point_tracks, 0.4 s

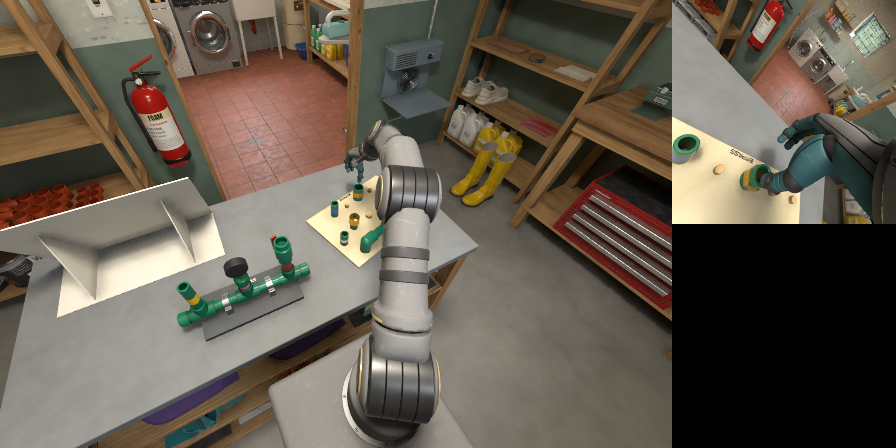R 59 -158 892, 0 66 75, -46 -67 59, 46, tips 13 10 105, 20 68 105, 5 69 105. Base. Camera 1512, 0 -66 -75
0: (355.7, 139.6, 0.802)
1: (358.8, 179.1, 0.873)
2: (348.5, 167.3, 0.911)
3: (0.013, 0.010, 0.105)
4: (0.020, 0.068, 0.105)
5: (0.005, 0.069, 0.105)
base: (0.000, 0.000, 0.000)

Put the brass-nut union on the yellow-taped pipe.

0: (360.8, 146.3, 0.828)
1: (363.5, 184.1, 0.899)
2: (353.3, 172.3, 0.938)
3: (0.013, 0.010, 0.104)
5: (0.005, 0.068, 0.105)
